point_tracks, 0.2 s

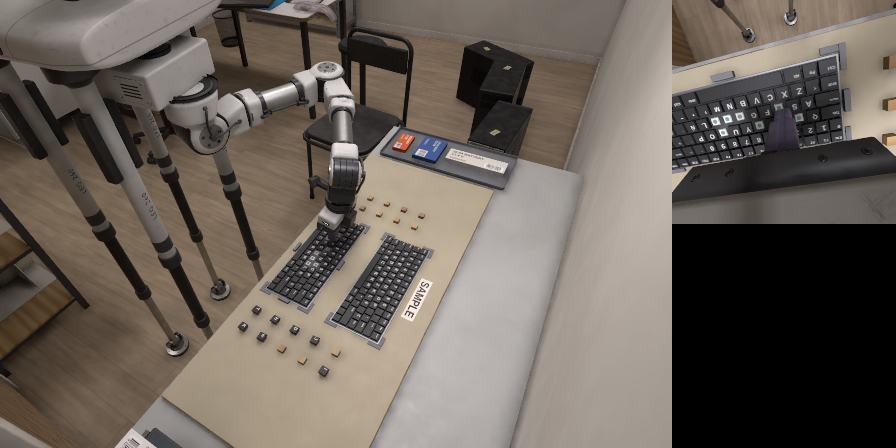R -8 29 1069, -12 62 77, 51 -63 59, 0. Base. Camera 807, -5 -70 -71
0: (337.7, 203.7, 0.976)
1: (330.0, 236.8, 1.063)
2: (333.9, 231.8, 1.075)
base: (0.000, 0.000, 0.000)

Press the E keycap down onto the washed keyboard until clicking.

0: (338.5, 207.8, 0.985)
1: (330.3, 240.1, 1.072)
2: (334.2, 235.1, 1.084)
